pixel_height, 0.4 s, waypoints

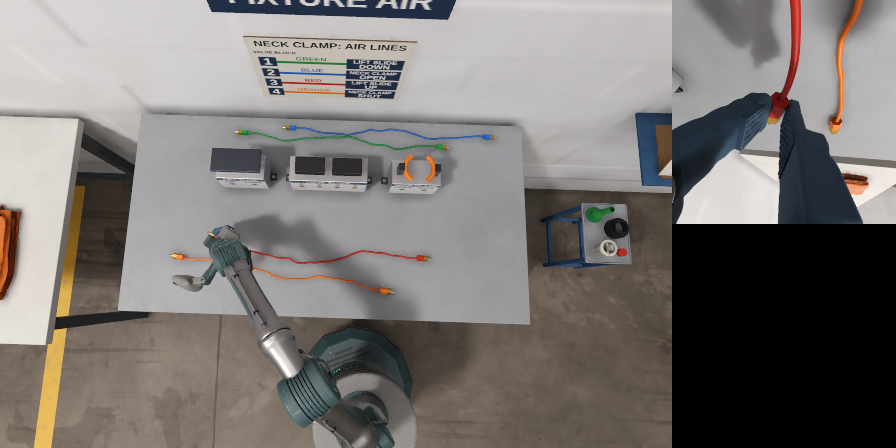R -367 1232 159, -43 85 29, -53 3 -85, 14. Base. Camera 1310, 0 99 17, 100 0 0

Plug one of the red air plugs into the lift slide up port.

R219222081500557501486
